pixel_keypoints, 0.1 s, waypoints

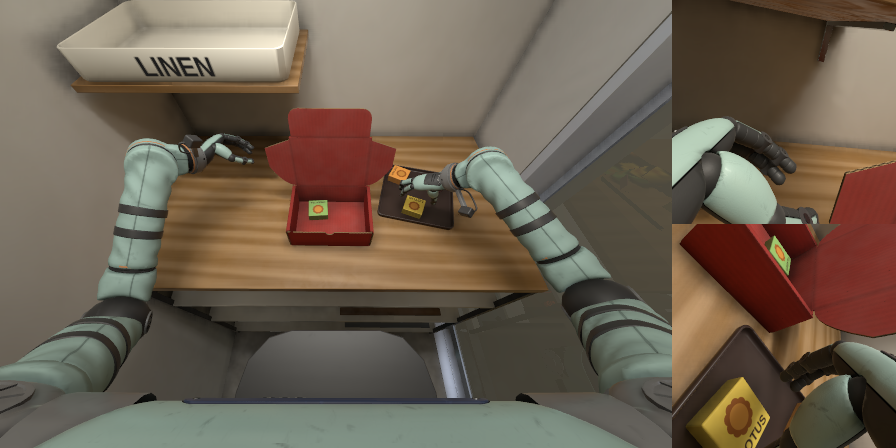R 229 -76 645, 12 31 94, -92 -34 22, 74, tips 13 -4 105, 18 82 106, 3 83 106. L -217 -174 574, 79 13 59, 25 81 -52, 32, tips 13 -17 104, 18 -61 105, 3 -61 105. Base. Head 0 52. Camera 1389, 0 -54 -84

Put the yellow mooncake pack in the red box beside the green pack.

R588437539592473534563459531t500500500i500500500m500500500 L357369501413407496412384504t500502500i500500500m500499500 B500500500 E502499
